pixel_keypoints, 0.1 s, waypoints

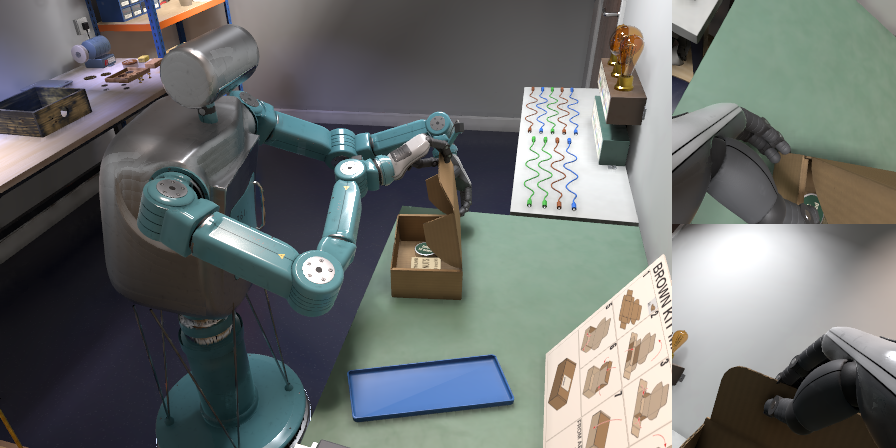R 237 -146 1241, 81 16 56, 49 -70 -52, 0, tips 16 39 123, 21 53 125, 6 50 123. L 293 -54 1419, -36 76 -54, -71 -60 -36, 60, tips 15 -9 124, 21 -84 125, 4 -84 125. Base. Camera 1582, -8 -85 -52

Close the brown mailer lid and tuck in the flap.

R560391507600408503605397502t504537479i498473486m499492495 L624418500604455501622480499t500500500i500499501m500500500 B500500500
